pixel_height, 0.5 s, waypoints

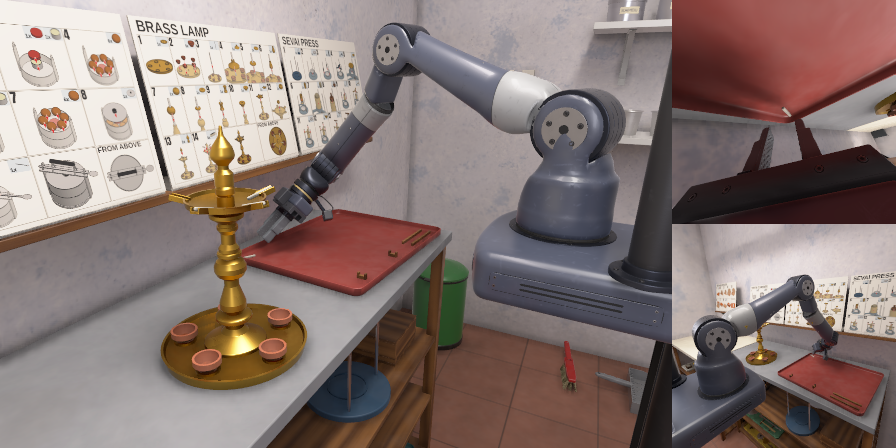R -169 370 1052, -67 67 -33, 45 1 -89, 34. Base. Camera 427, 0 31 95, 100 0 0

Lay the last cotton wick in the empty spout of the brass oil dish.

R262235052500500501480
